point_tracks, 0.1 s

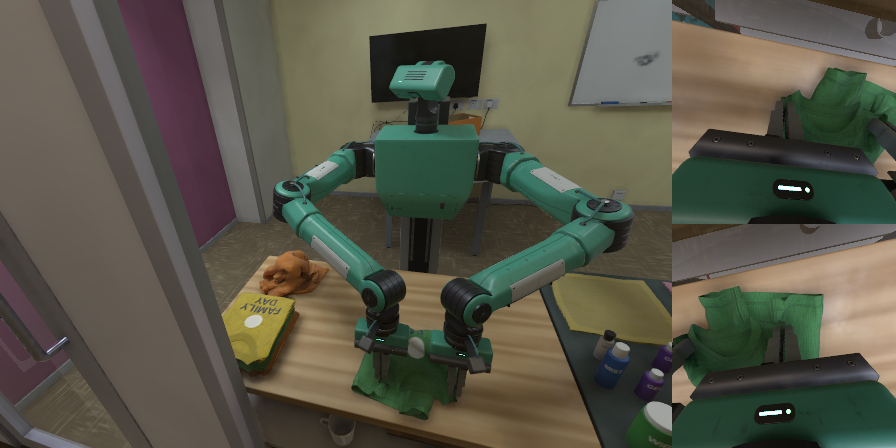R 101 331 705, 3 95 32, -96 -7 28, 4. L 247 342 657, 2 95 32, -96 -8 28, 5. Base. Camera 1458, -7 -88 -48
0: (381.2, 326.0, 0.666)
1: (385.6, 372.1, 0.702)
2: (374.7, 369.9, 0.709)
10: (460.0, 339.4, 0.618)
11: (447.4, 385.6, 0.661)
12: (460.0, 388.3, 0.654)
base: (0.000, 0.000, 0.000)

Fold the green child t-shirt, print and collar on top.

0: (381.5, 326.1, 0.667)
1: (385.0, 372.0, 0.703)
2: (376.1, 370.2, 0.709)
10: (460.1, 339.5, 0.618)
11: (447.2, 385.7, 0.661)
12: (460.6, 388.4, 0.654)
